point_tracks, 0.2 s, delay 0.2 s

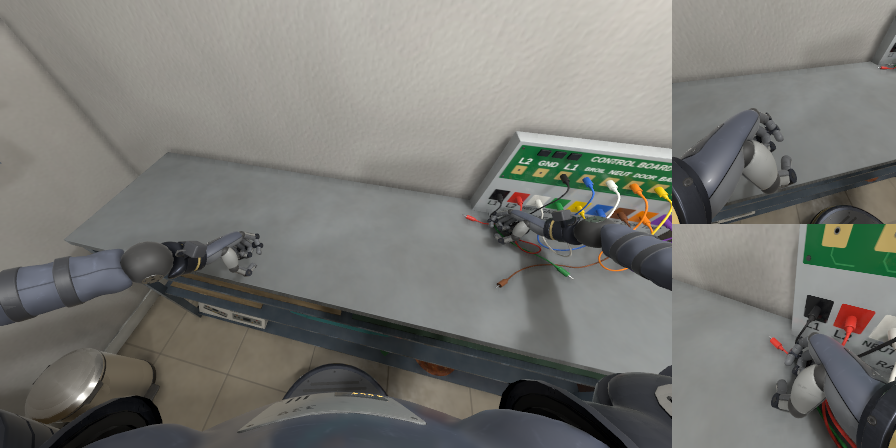R 488 27 715, -57 49 65, 2 -79 62, 14, tips 17 27 106, 17 67 108, 7 44 74, -10 40 66, -21 40 60. L -194 94 572, 57 57 59, -14 78 -61, 13, tips 17 -27 107, 17 -67 107, 7 -44 74, -10 -40 66, -22 -39 60. Base. Head -2 52. Camera 596, 0 -62 -79
0: (533.0, 211.7, 0.637)
1: (491.7, 236.1, 0.705)
2: (487.4, 227.5, 0.725)
3: (0.017, 0.027, 0.106)
4: (0.017, 0.067, 0.108)
5: (0.007, 0.044, 0.074)
6: (-0.010, 0.040, 0.066)
7: (-0.021, 0.040, 0.060)
10: (216.3, 234.4, 0.500)
11: (255.7, 265.9, 0.561)
12: (260.3, 254.4, 0.582)
13: (0.017, -0.027, 0.107)
14: (0.017, -0.067, 0.107)
15: (0.007, -0.044, 0.074)
16: (-0.010, -0.040, 0.066)
17: (-0.022, -0.039, 0.060)
base: (0.000, 0.000, 0.000)
head: (-0.033, 0.903)

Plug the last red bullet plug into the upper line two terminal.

0: (524.4, 216.0, 0.652)
1: (484.7, 239.5, 0.719)
2: (480.8, 231.0, 0.740)
4: (0.017, 0.067, 0.107)
7: (-0.021, 0.039, 0.060)
10: (216.2, 234.4, 0.500)
11: (255.6, 266.1, 0.561)
12: (260.3, 254.4, 0.581)
14: (0.018, -0.067, 0.107)
17: (-0.021, -0.039, 0.059)
